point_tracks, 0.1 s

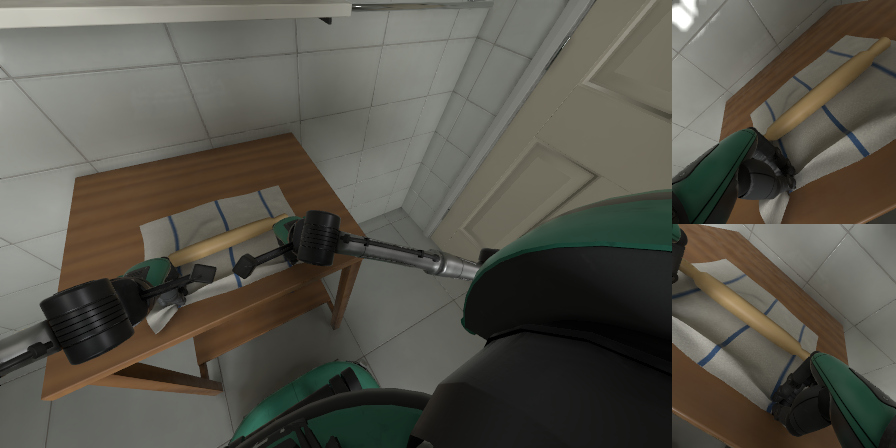R -102 70 521, -8 61 79, -49 -71 51, 0, tips 15 34 124, 21 48 125, 4 48 125, -12 47 122, -28 49 109. L -300 136 449, -8 61 79, 48 71 -51, 0, tips 15 -38 126, 22 -52 126, 4 -49 126, -13 -47 122, -28 -49 110. Base. Camera 476, 8 -61 -79
0: (284.1, 220.9, 0.427)
1: (290.9, 257.9, 0.516)
2: (287.4, 250.9, 0.526)
3: (0.015, 0.034, 0.124)
4: (0.021, 0.048, 0.125)
5: (0.004, 0.048, 0.125)
6: (-0.012, 0.047, 0.122)
7: (-0.028, 0.049, 0.109)
10: (142.6, 264.2, 0.355)
11: (179.0, 298.6, 0.444)
12: (177.5, 289.5, 0.454)
13: (0.015, -0.038, 0.126)
14: (0.022, -0.052, 0.126)
15: (0.004, -0.049, 0.126)
16: (-0.013, -0.047, 0.122)
17: (-0.028, -0.049, 0.110)
base: (0.000, 0.000, 0.000)

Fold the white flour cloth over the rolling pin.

0: (284.3, 222.3, 0.432)
1: (291.2, 258.8, 0.521)
2: (287.7, 251.9, 0.531)
3: (0.016, 0.047, 0.120)
4: (0.020, 0.041, 0.122)
5: (0.004, 0.046, 0.123)
6: (-0.012, 0.048, 0.122)
10: (143.8, 265.3, 0.359)
11: (179.5, 299.4, 0.448)
12: (178.0, 290.4, 0.458)
13: (0.016, -0.057, 0.119)
14: (0.021, -0.043, 0.123)
15: (0.005, -0.043, 0.123)
16: (-0.013, -0.048, 0.122)
base: (0.000, 0.000, -0.001)
